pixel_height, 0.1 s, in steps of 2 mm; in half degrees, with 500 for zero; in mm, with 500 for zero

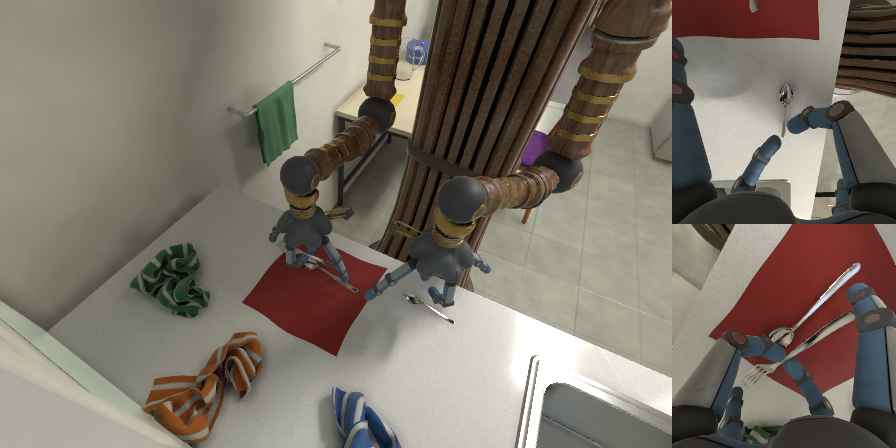R -75 739 539, -1 100 0, -54 -1 -84, 3, tips 0 -11 162, 116 0 177, 0 11 162, -120 0 176. L 219 692 423, 0 100 0, -25 0 97, 20, tips 0 20 163, 146 0 157, 0 -19 163, -146 0 157. Camera 1701, 0 75 67, 100 0 0

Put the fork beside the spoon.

R316260479501499499497t500503498i500500500m500496497r500500500 L427285504500500500501t500500500i500500500m500500500r500500500
